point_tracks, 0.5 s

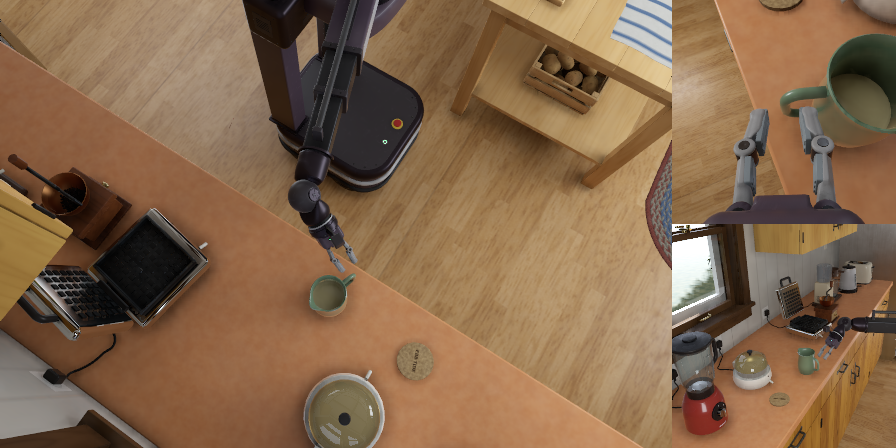R 25 92 1237, 49 79 37, -80 57 -16, 24. Camera 1319, -1 -29 -96
0: (320.2, 221.8, 1.192)
1: (353.0, 256.4, 1.241)
2: (338.1, 267.3, 1.233)

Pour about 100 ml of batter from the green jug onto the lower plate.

0: (320.4, 226.7, 1.234)
1: (352.4, 260.3, 1.281)
2: (338.0, 270.9, 1.274)
